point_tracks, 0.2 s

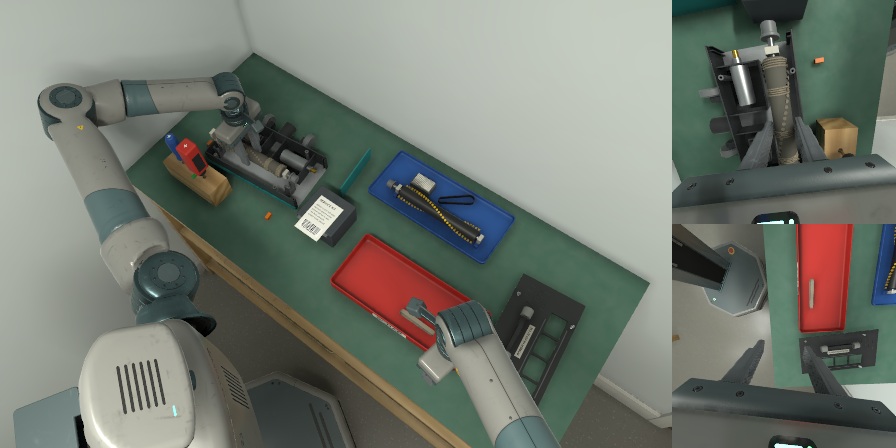R 209 270 1004, 7 44 89, 75 -61 24, 72. L -235 -194 1442, 7 44 90, -56 76 -33, 41. Base. Camera 1297, -7 -44 -89
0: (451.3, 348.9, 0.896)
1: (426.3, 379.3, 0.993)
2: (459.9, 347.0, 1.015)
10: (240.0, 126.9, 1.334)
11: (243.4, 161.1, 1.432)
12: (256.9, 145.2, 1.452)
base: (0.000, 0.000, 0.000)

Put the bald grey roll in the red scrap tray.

0: (451.3, 349.2, 0.896)
1: (426.3, 379.5, 0.992)
2: (459.9, 347.3, 1.015)
10: (250.6, 129.2, 1.290)
11: (252.7, 161.7, 1.391)
12: (267.8, 150.6, 1.403)
